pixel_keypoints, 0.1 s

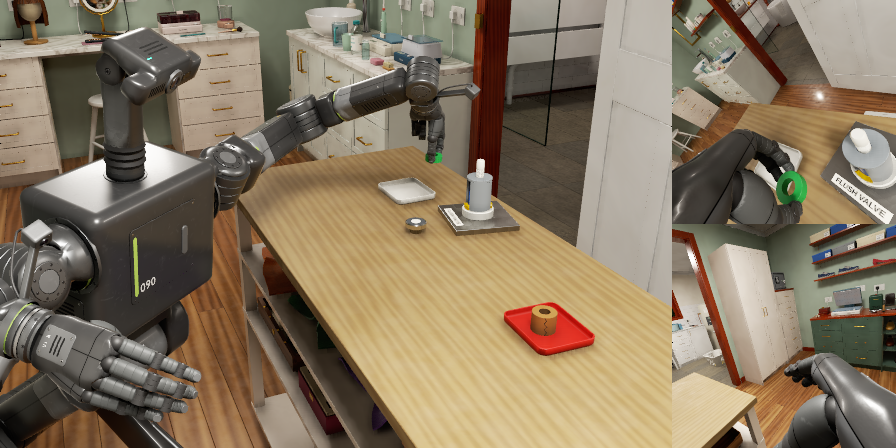R -186 160 802, 76 38 52, 54 6 -84, 96, tips 15 -12 123, 21 106 124, 4 106 125, -13 107 122, -28 104 102. L 222 -160 1644, 2 91 41, -25 40 -88, 28, tips 15 -23 124, 25 -67 126, 6 -66 125, -10 -43 56, -22 -42 51. Base. Camera 699, -2 -91 -41

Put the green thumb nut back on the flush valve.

R230665500316696500352731500 L598312498596393502598386494t502482496i498510497m501506498r500500500l501501501 B500500500
